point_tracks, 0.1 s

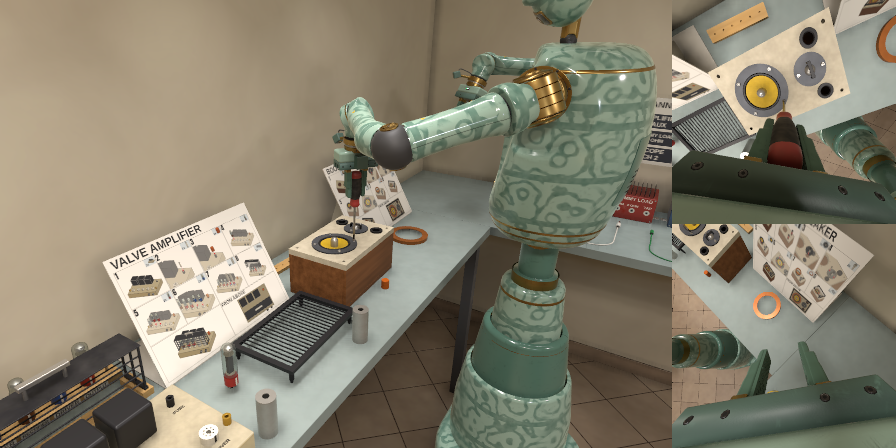R 446 -381 1742, -41 89 19, -39 -36 85, 40. L 53 -88 1315, -1 91 41, 94 -14 33, 29. Base. Camera 735, 0 -92 -40
0: (473.1, 87.0, 1.719)
1: (462.9, 119.7, 1.717)
2: (452.9, 116.9, 1.767)
10: (355.2, 148.2, 1.266)
11: (362.3, 189.9, 1.323)
12: (345.9, 192.0, 1.307)
base: (0.000, 0.000, 0.000)

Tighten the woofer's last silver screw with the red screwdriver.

0: (473.2, 87.0, 1.719)
1: (462.9, 119.7, 1.716)
2: (452.9, 116.9, 1.767)
10: (354.9, 147.8, 1.266)
11: (357.5, 190.4, 1.316)
12: (350.2, 190.7, 1.313)
